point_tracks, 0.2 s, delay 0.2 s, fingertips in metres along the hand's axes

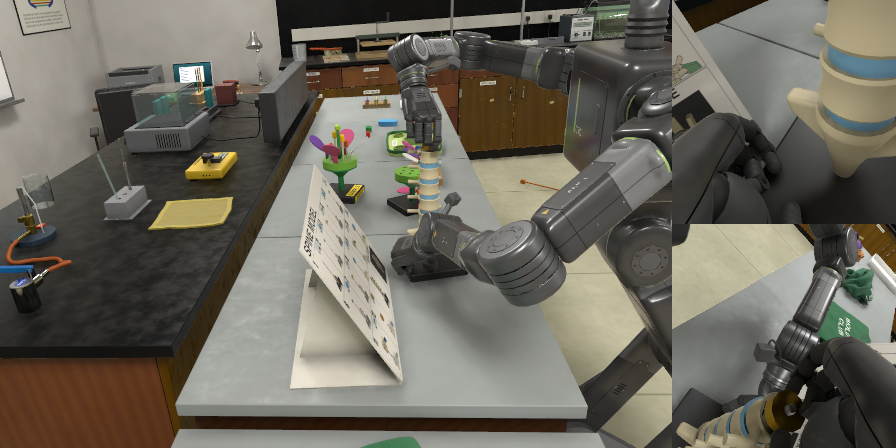R 205 -164 1206, 7 91 41, 15 40 -91, 16, tips 15 24 106, 18 67 107, 7 43 72, -10 40 64, -21 39 58. L 195 101 1274, 35 61 72, 82 18 -55, 15, tips 18 -26 107, 17 -69 108, 6 -43 74, -10 -40 66, -22 -39 59. Base. Camera 638, -7 -91 -40
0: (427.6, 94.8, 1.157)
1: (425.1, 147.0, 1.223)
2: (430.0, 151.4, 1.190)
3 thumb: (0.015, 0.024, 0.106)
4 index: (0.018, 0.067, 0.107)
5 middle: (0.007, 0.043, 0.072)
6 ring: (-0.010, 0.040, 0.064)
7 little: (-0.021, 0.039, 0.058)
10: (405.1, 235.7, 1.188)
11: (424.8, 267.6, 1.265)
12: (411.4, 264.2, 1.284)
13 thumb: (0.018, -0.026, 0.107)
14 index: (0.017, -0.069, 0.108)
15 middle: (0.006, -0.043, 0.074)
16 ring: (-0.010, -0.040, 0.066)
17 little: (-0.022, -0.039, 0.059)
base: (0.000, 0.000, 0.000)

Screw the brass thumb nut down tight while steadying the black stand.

0: (427.2, 94.3, 1.159)
1: (429.0, 147.6, 1.215)
2: (425.1, 150.0, 1.200)
3 thumb: (0.020, 0.048, 0.096)
4 index: (0.021, 0.045, 0.095)
5 middle: (0.007, 0.044, 0.067)
6 ring: (-0.010, 0.040, 0.060)
7 little: (-0.020, 0.040, 0.054)
10: (405.5, 236.8, 1.190)
11: (425.8, 268.9, 1.265)
12: (411.1, 265.2, 1.286)
13 thumb: (0.016, -0.024, 0.108)
14 index: (0.016, -0.070, 0.108)
15 middle: (0.006, -0.043, 0.075)
17 little: (-0.021, -0.039, 0.060)
